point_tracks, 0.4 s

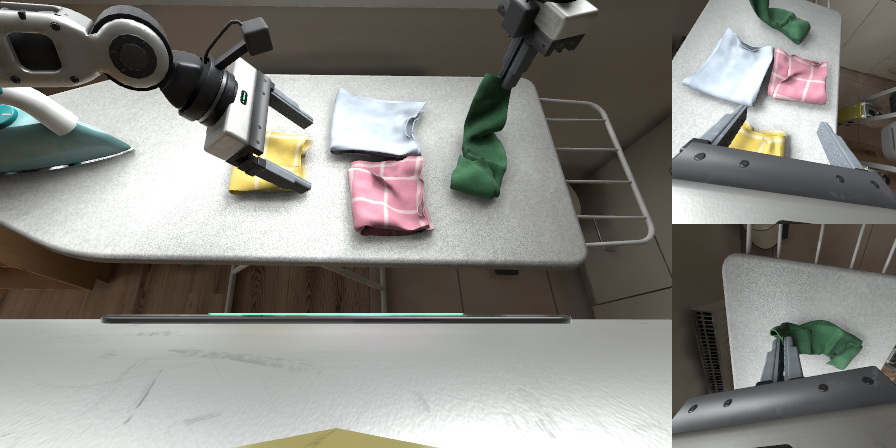R 267 -227 496, 2 48 88, 31 83 -46, 4. L -47 -100 437, 67 30 68, 1 91 -41, 98. Base. Head 0 66. Camera 1324, 0 -41 -91
0: (553.0, -10.6, 0.390)
1: (503.6, 71.3, 0.501)
2: (512.2, 80.9, 0.490)
10: (220.0, 100.9, 0.356)
11: (298.6, 187.5, 0.413)
12: (301.9, 116.4, 0.462)
base: (0.000, 0.000, 0.000)
head: (0.000, 1.150)

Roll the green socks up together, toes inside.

0: (555.4, -12.7, 0.385)
1: (505.6, 70.9, 0.496)
2: (513.0, 79.3, 0.486)
10: (220.1, 100.9, 0.356)
11: (298.7, 187.5, 0.413)
12: (302.0, 116.4, 0.462)
